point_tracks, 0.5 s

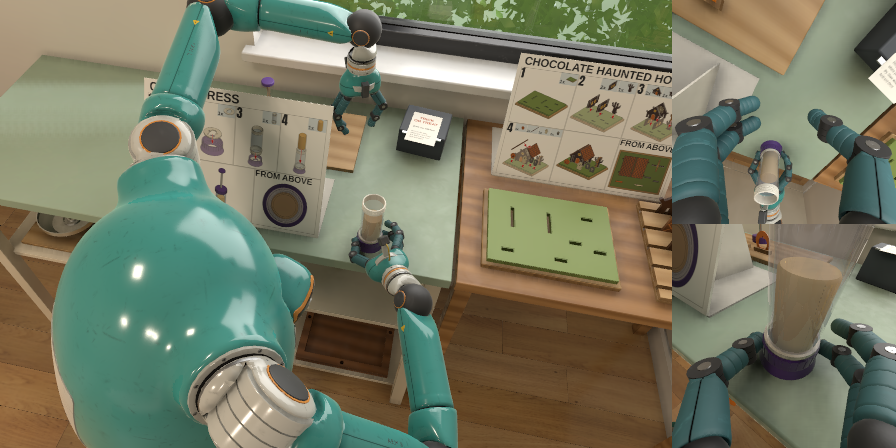R 72 32 1167, -31 -50 81, 92 -37 12, 57, tips 0 -28 147, 12 54 146, -12 40 147. L 50 -232 1191, -1 63 78, 97 -19 18, 48, tips 0 33 145, 12 -32 147, -12 -32 146. Base. Camera 954, 3 -63 -78
0: (388.2, 267.4, 1.070)
1: (351.4, 243.8, 1.163)
2: (382.8, 230.8, 1.172)
3: (0.000, -0.028, 0.147)
4: (0.012, 0.054, 0.146)
5: (-0.012, 0.040, 0.147)
10: (359.5, 77.9, 1.098)
11: (370.8, 119.9, 1.197)
12: (342.6, 124.6, 1.185)
13: (0.000, 0.033, 0.145)
14: (0.012, -0.032, 0.147)
15: (-0.012, -0.032, 0.146)
base: (0.000, 0.000, 0.000)

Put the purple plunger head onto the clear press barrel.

0: (388.2, 267.4, 1.070)
1: (354.5, 242.4, 1.163)
2: (379.6, 232.0, 1.171)
3: (0.000, -0.012, 0.143)
5: (-0.012, 0.016, 0.143)
10: (309.3, 48.0, 1.159)
11: (322.6, 88.2, 1.263)
12: (298.0, 96.7, 1.241)
